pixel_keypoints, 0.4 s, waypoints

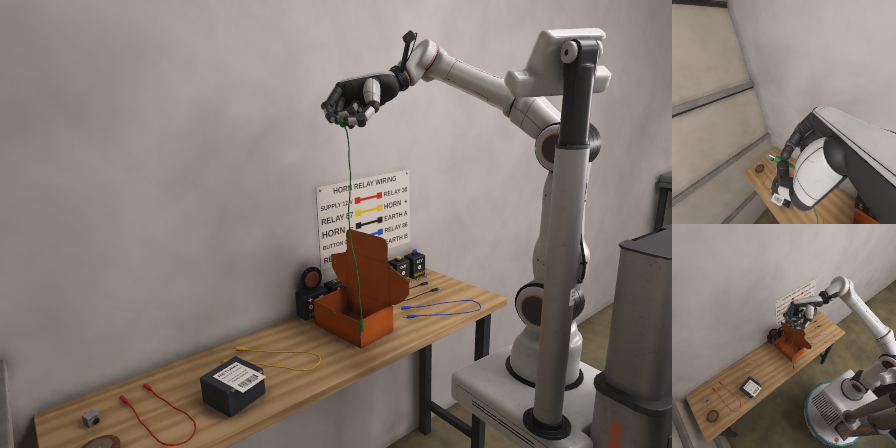R 11 -233 1094, -36 84 -42, -90 -19 40, 0, tips 25 53 154, 26 78 157, 9 64 89, -15 61 80, -32 60 72. Base. Camera 761, -5 -96 -28

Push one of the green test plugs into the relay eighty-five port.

R521298500t502514492i502489495m500500499r500500500l501500499 B500500500
